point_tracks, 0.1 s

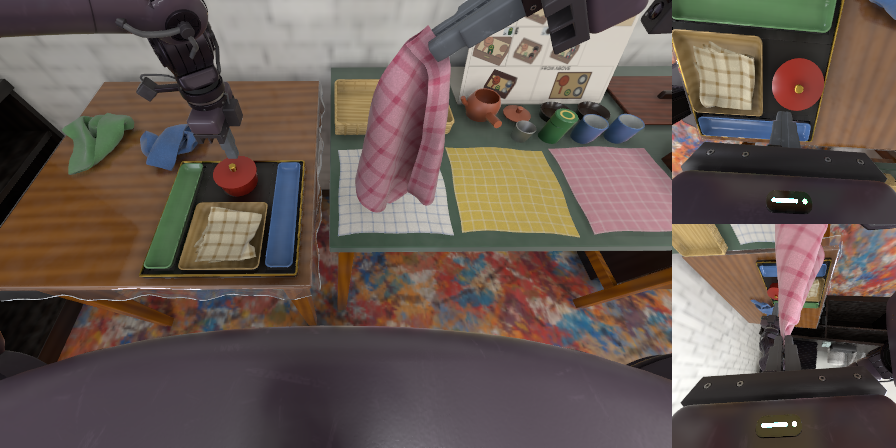R 104 -176 255, -70 15 70, -9 95 -29, 2. L -218 -151 557, 0 50 87, 1 -87 50, 0. Base. Head 0 60. Camera 1249, 0 -50 -87
0: (627.3, -78.2, 0.171)
1: (443.1, 30.8, 0.258)
2: (443.9, 48.0, 0.252)
10: (207.1, 99.0, 0.453)
11: (231.9, 147.2, 0.562)
12: (229.9, 154.2, 0.552)
base: (0.000, 0.000, 0.000)
head: (0.000, 1.046)

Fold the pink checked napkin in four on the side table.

0: (627.9, -78.7, 0.171)
1: (443.0, 30.2, 0.258)
2: (443.8, 48.7, 0.251)
10: (206.7, 99.0, 0.452)
11: (231.6, 147.3, 0.561)
12: (229.7, 154.3, 0.551)
base: (-0.001, 0.063, 0.001)
